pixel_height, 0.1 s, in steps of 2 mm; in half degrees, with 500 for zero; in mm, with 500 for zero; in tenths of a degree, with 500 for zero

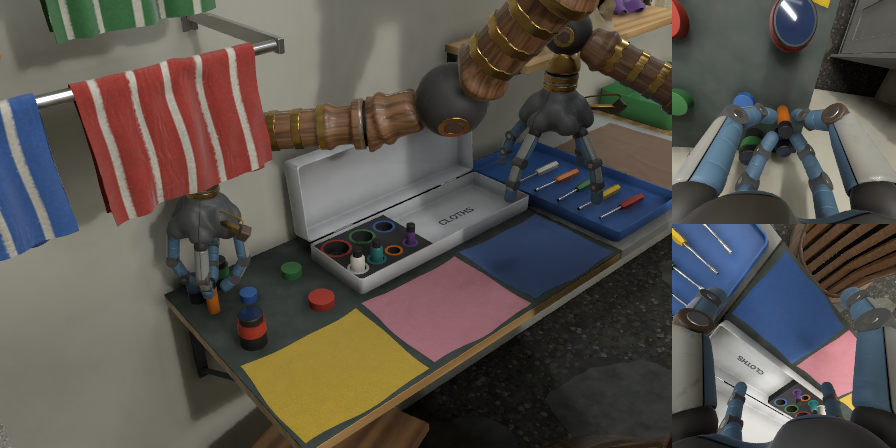R 390 590 1128, 0 100 0, -80 0 -61, 195, tips 0 -110 179, 109 0 179, 0 109 179, -109 0 179. L -264 693 958, -6 100 -6, 4 -6 -100, 33, tips 0 26 179, 27 0 179, 0 -26 179, -26 0 179. Base. Camera 1541, -2 52 86, 100 5 0

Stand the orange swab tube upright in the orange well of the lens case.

R546175475500500500500 L209281424500500500491t500495500i495500500m500506499r506500499 B500500500
